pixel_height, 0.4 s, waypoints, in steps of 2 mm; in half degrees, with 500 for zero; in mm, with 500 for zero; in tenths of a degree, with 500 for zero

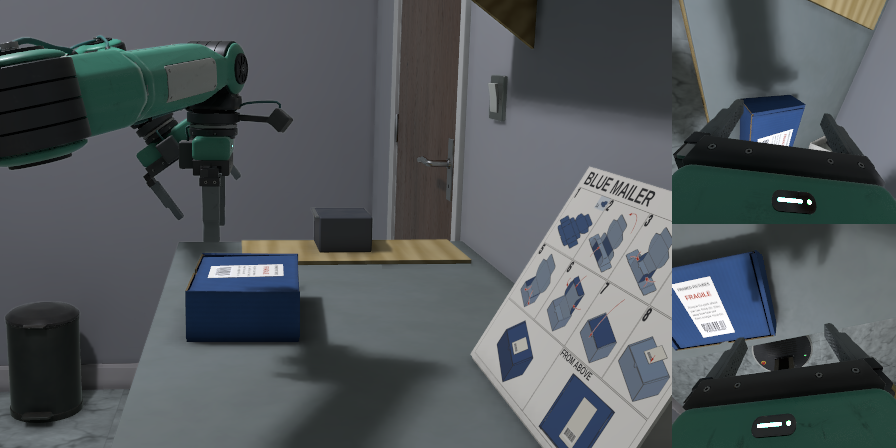R -160 219 1141, 1 100 -1, 7 -1 -100, 110. L -219 224 1458, 58 81 4, 81 -58 5, 110. Base. Camera 1255, 0 19 98, 100 -2 0

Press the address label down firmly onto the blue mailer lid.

done
